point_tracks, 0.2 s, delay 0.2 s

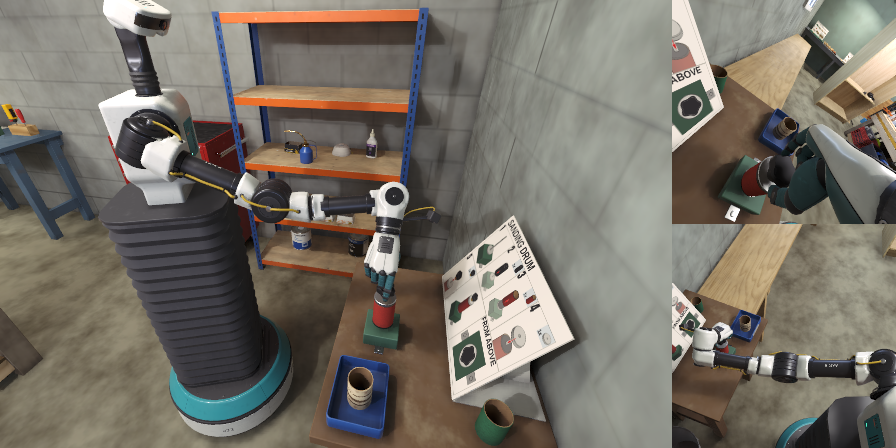R 126 159 768, 1 84 54, -27 52 -81, 27, tips 15 18 124, 16 77 126, 6 45 63, -10 43 56, -22 42 51. Base. Camera 717, -1 -84 -54
0: (389.7, 248.3, 0.704)
1: (387.0, 280.7, 0.787)
2: (384.4, 293.8, 0.749)
3: (0.015, 0.018, 0.124)
4: (0.016, 0.077, 0.126)
5: (0.006, 0.045, 0.063)
6: (-0.010, 0.043, 0.056)
7: (-0.022, 0.042, 0.051)
base: (0.000, 0.000, 0.000)

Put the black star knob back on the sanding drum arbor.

0: (389.3, 247.9, 0.705)
1: (381.6, 278.7, 0.793)
2: (388.9, 294.9, 0.746)
3: (0.015, 0.011, 0.124)
4: (0.016, 0.083, 0.125)
5: (0.006, 0.044, 0.071)
6: (-0.010, 0.041, 0.061)
7: (-0.021, 0.040, 0.057)
